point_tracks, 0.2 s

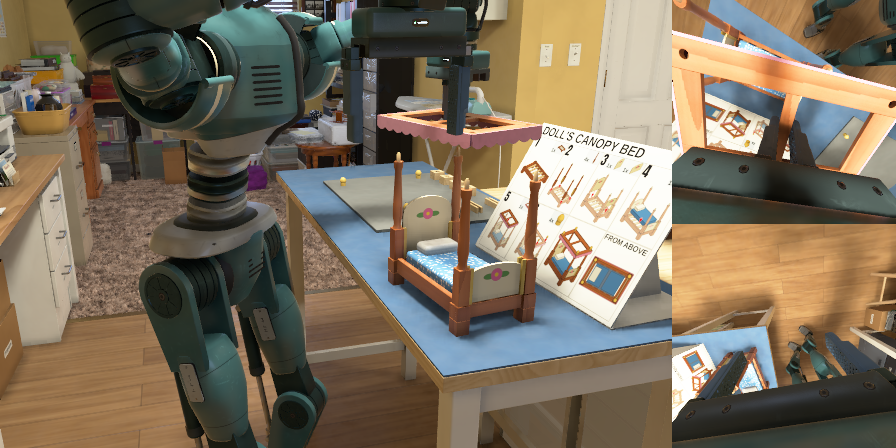R 76 -104 663, 1 95 30, -93 12 -34, 110. L 207 -179 1077, 1 95 32, -52 -27 81, 15. Base. Camera 462, -1 -95 -30
0: (408.4, 8.0, 0.627)
1: (457.7, 122.2, 0.686)
2: (349.9, 130.1, 0.641)
10: (456.7, 49.7, 1.039)
11: (446.6, 119.6, 1.092)
12: (460.2, 122.2, 1.063)
base: (0.000, 0.000, 0.000)

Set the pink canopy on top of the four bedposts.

0: (408.1, 8.2, 0.627)
1: (457.4, 122.4, 0.686)
2: (349.6, 130.3, 0.641)
10: (464.4, 57.8, 0.992)
11: (457.3, 131.2, 1.039)
12: (464.7, 133.0, 1.020)
